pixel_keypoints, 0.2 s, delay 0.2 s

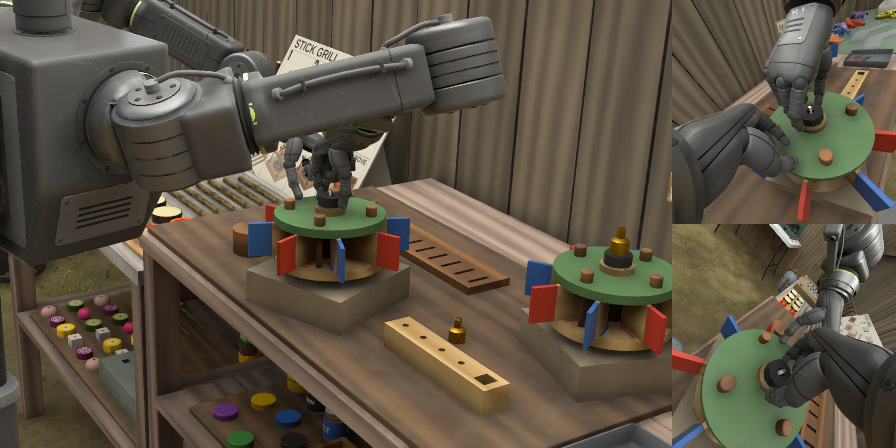R -7 -40 1591, -2 94 35, -55 -30 78, 27, tips 12 12 104, 12 67 105, 6 37 62, -8 34 55, -18 33 50. L -39 -46 1644, -2 100 -7, -100 -2 -2, 9, tips 12 -24 104, 13 -54 106, 5 -37 63, -8 -34 56, -18 -33 50. Base. Camera 705, 3 -93 -36

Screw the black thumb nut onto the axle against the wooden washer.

R497335499511459510476455490t500500500i500500500m500500499r500500499l500500500 L475333500464453500481454500t501499500i499499500m500500500r500500500l500500500 B500500500
